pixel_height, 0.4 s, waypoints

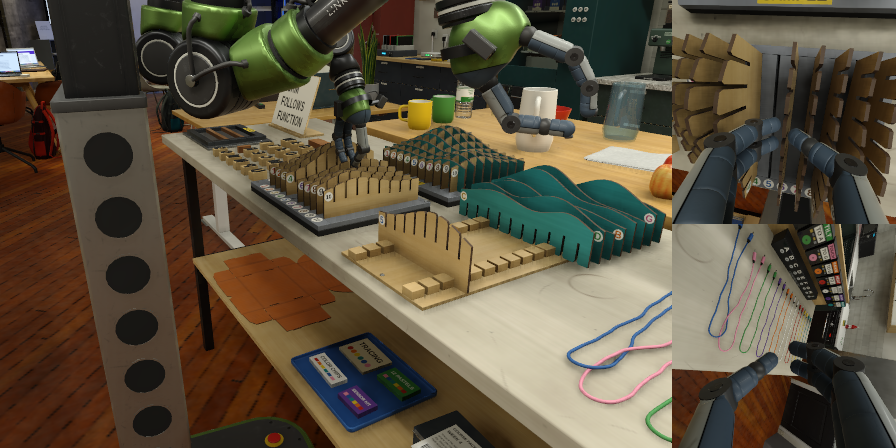R 244 94 552, 74 59 -32, 54 -81 -23, 12, tips 0 -15 145, 12 14 147, -12 14 147. L 32 283 1111, -2 98 17, 50 16 -85, 8, tips 0 13 145, 12 -12 146, -12 -13 146. Base. Camera 381, 0 36 93, 100 1 0

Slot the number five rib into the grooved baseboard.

R571113286500500500501t500500500i500501500m500501500 L354141137501511498503t500501501i500499501m500499500 B500500500
